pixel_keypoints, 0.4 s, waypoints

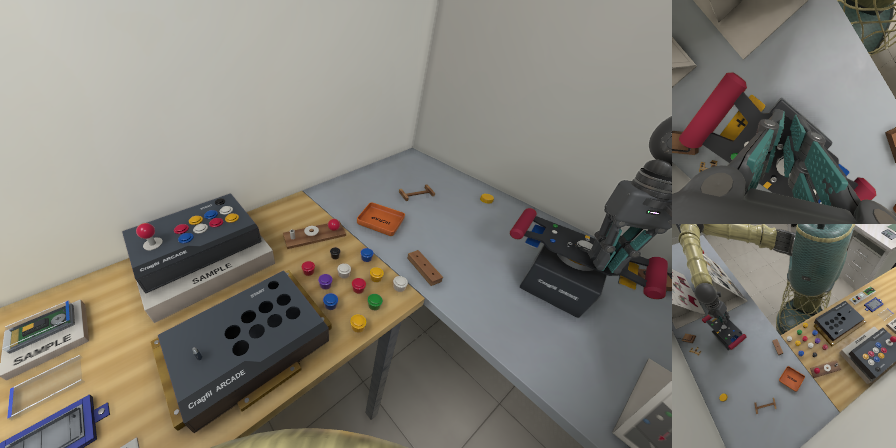R 524 64 575, -4 83 56, -95 -21 24, 12. Base. Camera 576, 0 -76 -65

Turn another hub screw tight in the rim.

R807467501779542519769551485 B500500500
